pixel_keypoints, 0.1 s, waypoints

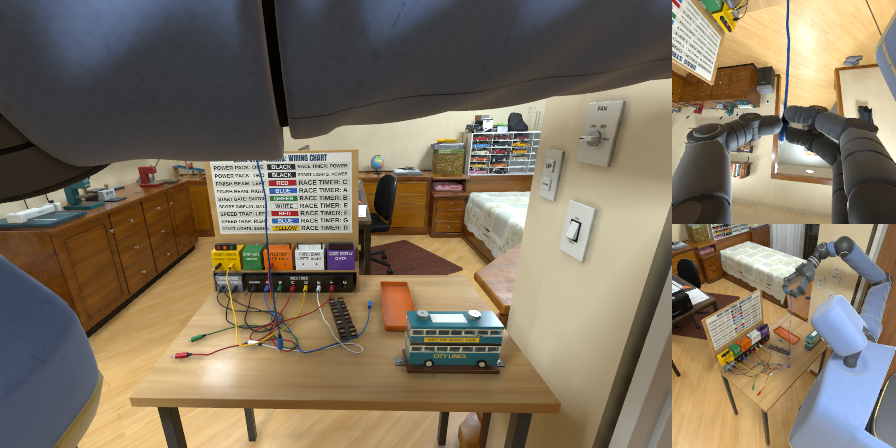R -184 -324 511, -74 53 41, -30 29 -91, 3, tips 0 -14 159, 15 10 159, -15 13 161. Base. Camera 556, -2 -95 -31

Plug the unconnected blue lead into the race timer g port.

R435123497391207495384202503t500513492i500491495m500489495 B500500500
